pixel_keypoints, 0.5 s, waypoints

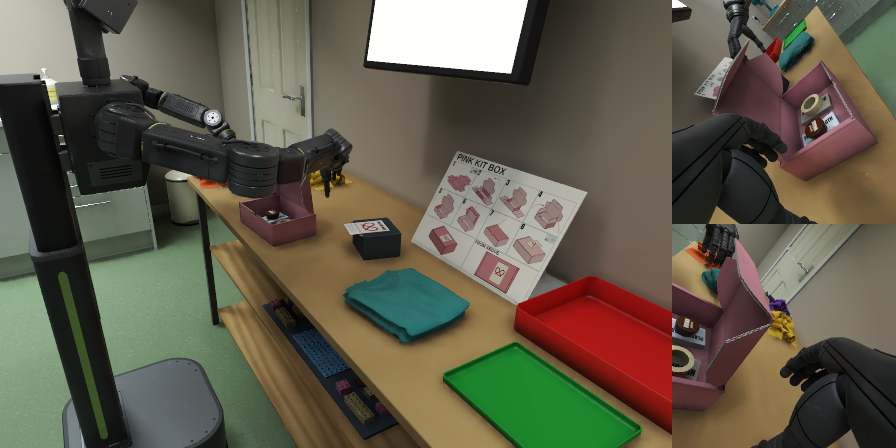R -26 -109 1332, -2 79 62, -6 -62 78, 67, tips 13 -1 104, 18 79 105, 4 79 106, -10 80 103, -23 80 90. L -320 -180 1624, 20 92 34, -75 -8 66, 67, tips 13 1 104, 18 -79 105, 3 -79 105, -10 -79 102, -22 -77 91. Base. Camera 1379, 0 -92 -40

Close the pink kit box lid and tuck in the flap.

R490387517491456514489428518t500500500i500500500m500500500r500500500l500500500 L421349510420403502442397508t500500500i500500500m500500500r500500500l498498499 B500500500
